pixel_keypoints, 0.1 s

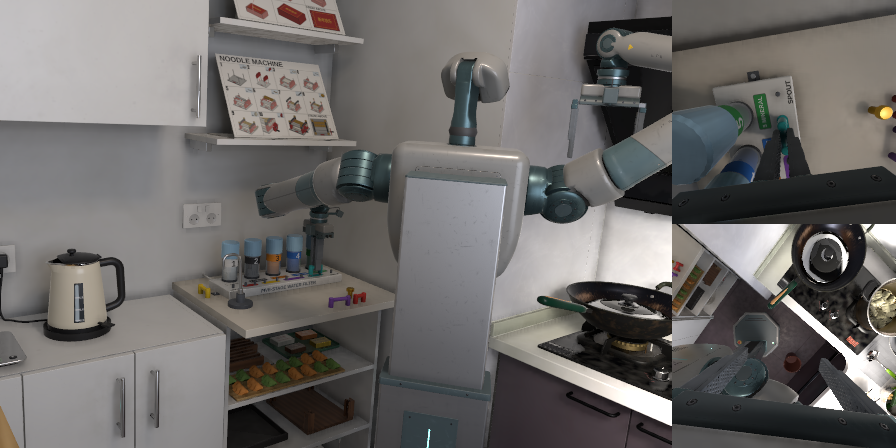R 642 -166 1471, -6 98 19, 93 13 -33, 128. L -73 155 2214, -6 98 19, 61 19 -77, 11. Base. Camera 651, 6 -98 -19

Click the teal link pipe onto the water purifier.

R769322500 L481521501481569503478567500 B500500500
